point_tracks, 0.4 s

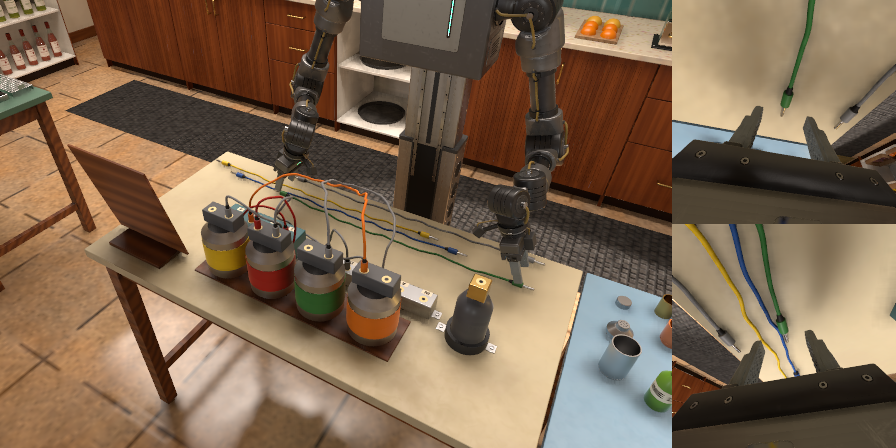R -162 -134 1549, -29 60 74, -55 53 -64, 57. L 475 119 1245, 31 83 45, 50 -55 67, 57. Base. Camera 935, 0 -77 -63
0: (292.5, 154.4, 1.460)
1: (291.5, 175.4, 1.574)
2: (276.5, 186.9, 1.524)
10: (513.2, 231.0, 1.190)
11: (523.7, 260.5, 1.271)
12: (516.4, 279.1, 1.219)
base: (0.000, 0.000, 0.000)

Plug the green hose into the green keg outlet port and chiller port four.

0: (296.6, 166.0, 1.476)
1: (288.0, 185.3, 1.580)
2: (280.0, 191.5, 1.554)
10: (501.7, 238.2, 1.222)
11: (517.5, 270.6, 1.281)
12: (513.2, 281.2, 1.251)
